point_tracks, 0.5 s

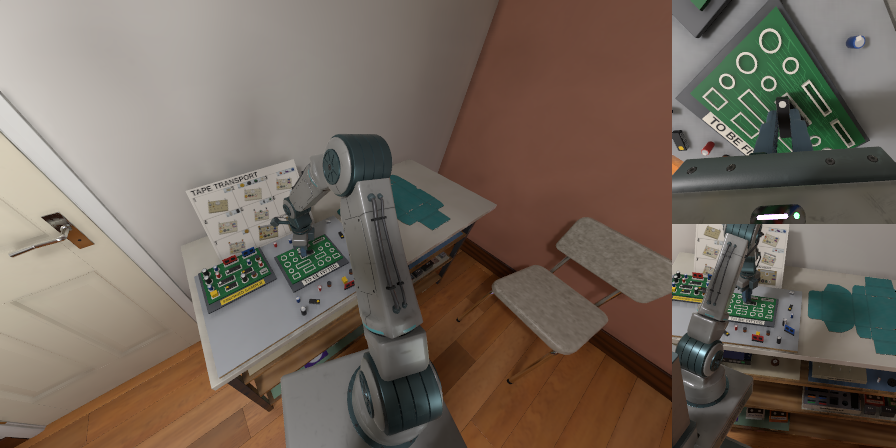R -120 103 849, 0 72 69, 1 -69 72, 14. Base. Camera 727, 0 -72 -69
0: (299.9, 227.7, 0.766)
1: (302.9, 253.6, 0.837)
2: (303.9, 246.7, 0.861)
base: (0.000, 0.000, 0.000)

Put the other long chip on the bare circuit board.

0: (298.0, 236.4, 0.746)
1: (302.9, 260.3, 0.823)
2: (300.5, 256.5, 0.835)
